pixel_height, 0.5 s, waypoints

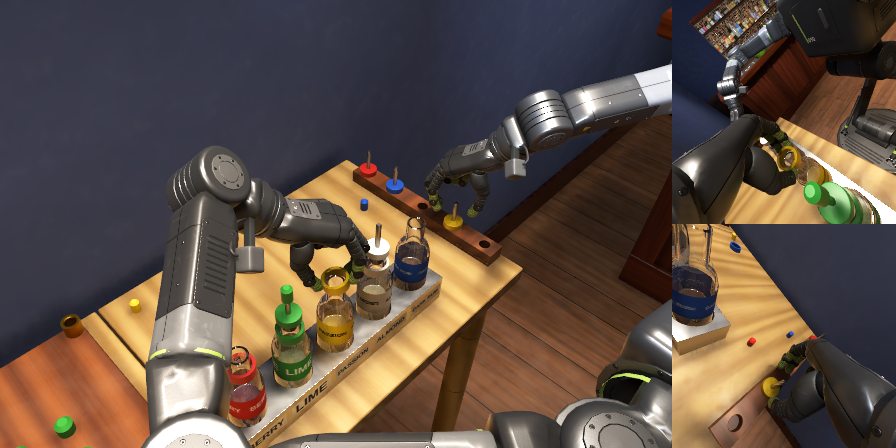R 212 704 791, 0 100 0, -92 0 39, 45, tips 15 17 124, 24 77 125, 7 77 125, -10 40 66, -21 39 60. L 0 593 527, 18 98 4, -94 18 -29, 30, tips 15 -23 124, 24 -69 126, 6 -68 125, -10 -43 56, -22 -42 51. Base. Camera 775, 0 69 73, 100 0 0

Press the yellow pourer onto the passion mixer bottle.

R453210059500500500501t500500500i500500500m500500500r500500500l500500500 L334281170495500517485t501483496i499510498m500508497r500500500l501500500 B500500500
